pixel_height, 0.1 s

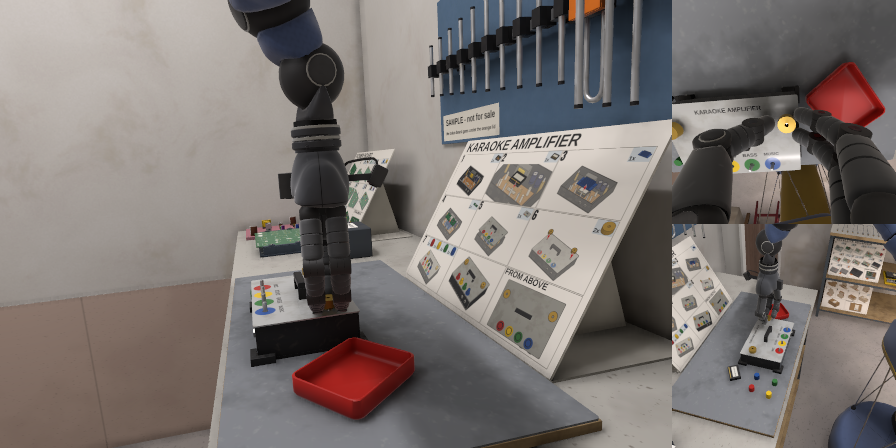R -23 166 513, -1 100 1, 6 1 -100, 23, tips 0 -24 176, 15 22 178, -15 22 178. Base. Camera 252, -1 16 99, 100 7 0

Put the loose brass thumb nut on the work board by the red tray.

R328289085499546500501t500500500i500500500m500499500 B500500500
